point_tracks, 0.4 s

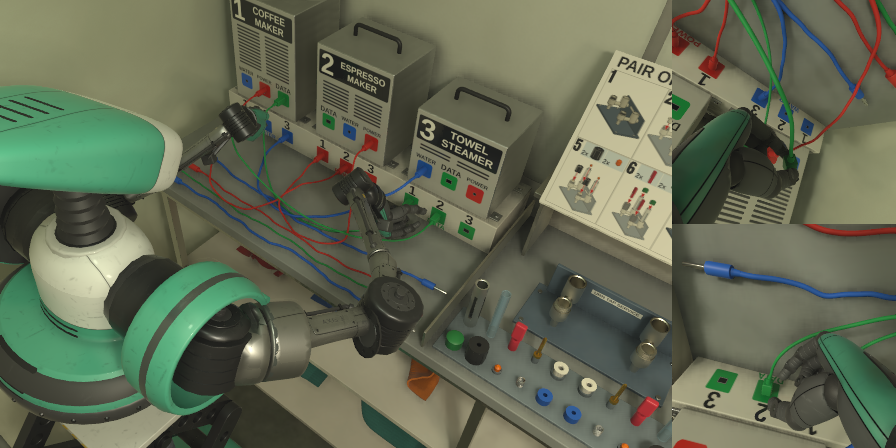R 184 -13 1321, 87 -13 47, -24 73 64, 13, tips 15 28 124, 15 67 125, 7 44 74, -10 40 66, -21 39 62. L -240 -260 1397, -48 -55 68, -58 -38 -72, 3, tips 15 -34 125, 16 -59 126, 7 -45 63, -10 -43 56, -22 -42 51. Base. Camera 983, 4 -71 -71
0: (371.9, 224.2, 1.265)
1: (419.6, 211.9, 1.311)
2: (414.8, 222.7, 1.332)
3: (0.015, 0.028, 0.124)
4: (0.015, 0.067, 0.125)
5: (0.007, 0.044, 0.074)
6: (-0.010, 0.040, 0.066)
7: (-0.021, 0.039, 0.062)
10: (253.0, 135.9, 1.316)
11: (229.9, 110.3, 1.389)
12: (236.7, 115.3, 1.406)
13: (0.015, -0.034, 0.125)
14: (0.016, -0.059, 0.126)
15: (0.007, -0.045, 0.063)
16: (-0.010, -0.043, 0.056)
17: (-0.022, -0.042, 0.051)
base: (0.000, 0.000, 0.000)

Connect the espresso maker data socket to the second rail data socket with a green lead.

0: (360.2, 216.2, 1.226)
1: (412.4, 209.4, 1.266)
2: (405.7, 217.9, 1.291)
3: (0.015, 0.027, 0.125)
5: (0.007, 0.044, 0.075)
7: (-0.021, 0.039, 0.060)
10: (253.0, 135.9, 1.316)
11: (230.3, 110.6, 1.390)
12: (236.2, 115.0, 1.405)
13: (0.016, -0.045, 0.122)
14: (0.018, -0.047, 0.122)
17: (-0.021, -0.042, 0.051)
